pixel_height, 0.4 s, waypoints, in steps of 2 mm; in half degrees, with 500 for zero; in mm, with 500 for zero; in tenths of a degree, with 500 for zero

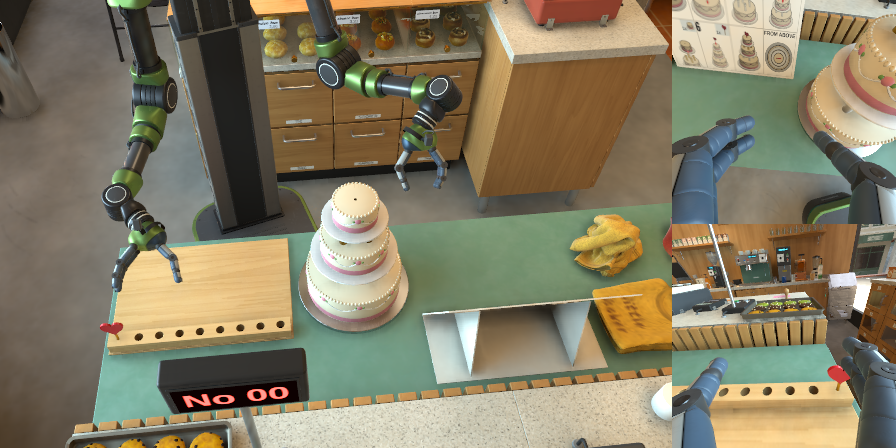R -455 1191 799, 14 19 -97, -99 -1 -14, 125, tips 0 -71 145, 12 70 146, -12 70 146. L 213 1152 1069, 7 74 -66, -99 0 -11, 64, tips 0 41 146, 12 -40 147, -12 -40 147. Base. Camera 2169, -1 78 63, 100 1 0

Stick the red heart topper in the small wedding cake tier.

R112305452486505498499t500500500i500501500m500501500 L421183509500500500499t500500500i500500500m500500500 B500500500
